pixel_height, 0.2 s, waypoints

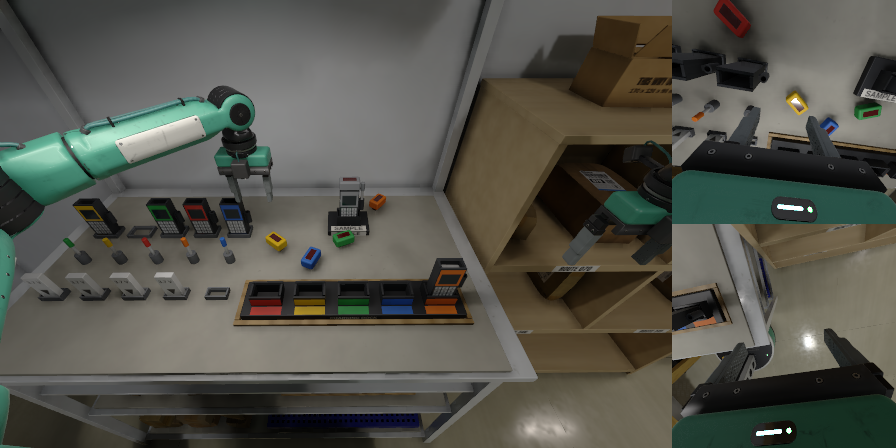R 458 350 301, 0 100 0, 100 0 0, 110. L -201 398 536, 1 100 -1, 100 -1 0, 66. Base. Camera 569, 0 68 74, 100 0 0

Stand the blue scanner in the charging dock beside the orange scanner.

R606255219500500500500 L237191167500500500500 B500500500
